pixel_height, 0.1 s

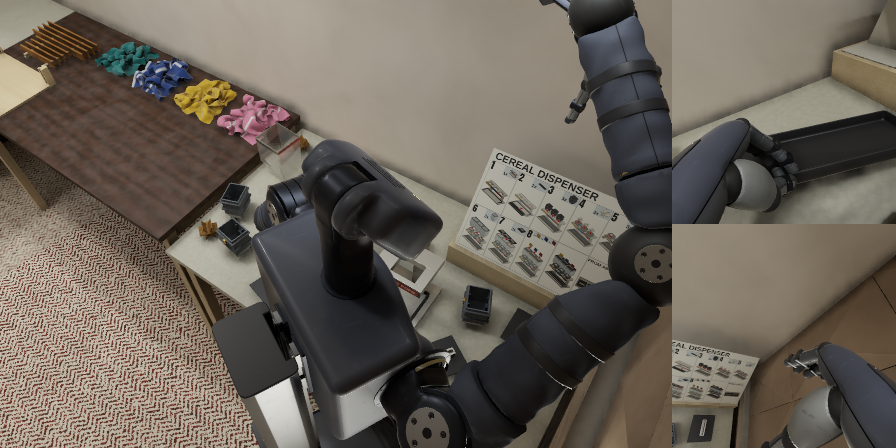R 390 551 665, 0 100 0, 88 0 47, 96, tips 15 -12 123, 21 106 124, 4 106 125, -13 107 122, -28 104 102. L 39 1277 1063, 38 86 -33, -74 7 -67, 0, tips 15 -43 123, 24 -55 125, 6 -54 124, -10 -41 57, -22 -42 51. Base. Camera 1337, -4 78 62, 100 5 0

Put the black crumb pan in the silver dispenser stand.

R600103787t500500500i500500500r500500500 L369209071500500500501t507459472i494524487m499521488r500498499l500500500 B500500500
